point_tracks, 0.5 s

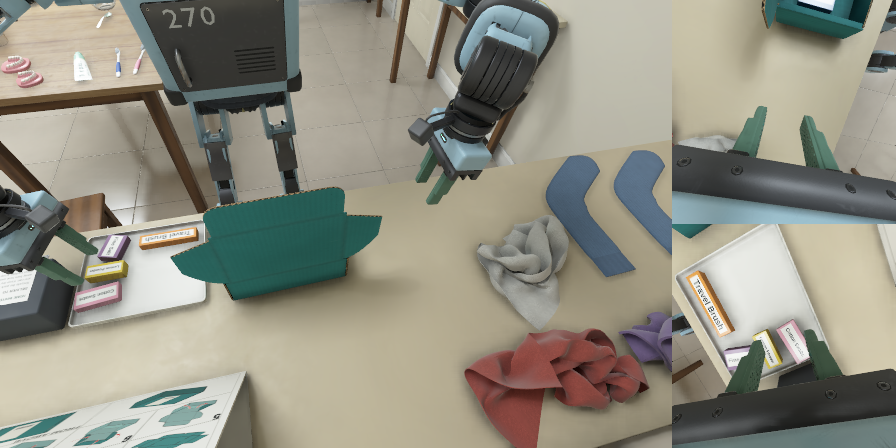R -425 66 572, 24 58 78, 1 80 -60, 47. L 160 -64 592, -19 60 78, -23 -80 56, 40. Base. Camera 627, 2 -59 -80
0: (9.2, 220.8, 0.478)
1: (88.1, 245.9, 0.592)
2: (70.6, 281.1, 0.552)
10: (460.9, 129.5, 0.499)
11: (421.2, 173.4, 0.609)
12: (434.5, 199.1, 0.575)
base: (0.000, 0.000, 0.000)

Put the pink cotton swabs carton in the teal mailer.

0: (-10.2, 253.6, 0.492)
1: (64.9, 267.5, 0.611)
2: (61.5, 301.0, 0.573)
10: (461.1, 129.5, 0.499)
11: (421.3, 173.5, 0.609)
12: (434.6, 199.2, 0.575)
